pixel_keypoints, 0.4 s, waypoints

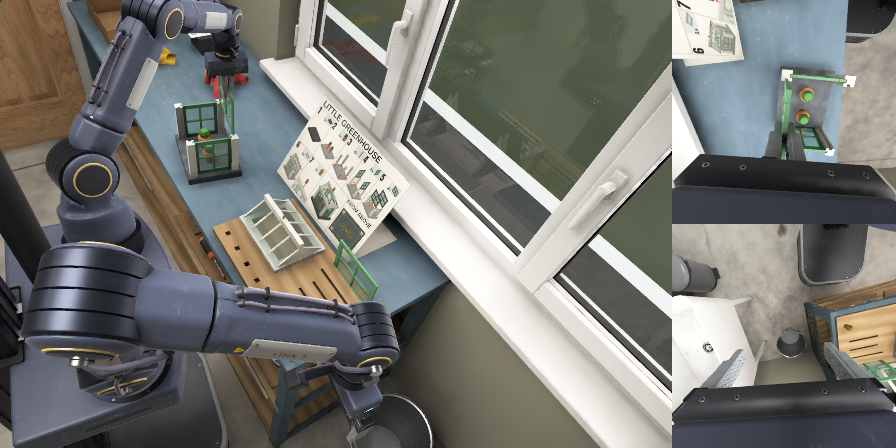R 4 282 741, -16 64 75, -42 -74 53, 110. L -317 -385 1340, -15 63 76, -91 21 -36, 5. Base. Camera 1845, 16 -63 -76

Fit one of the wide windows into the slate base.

L390251505388306506394306504 B500500500
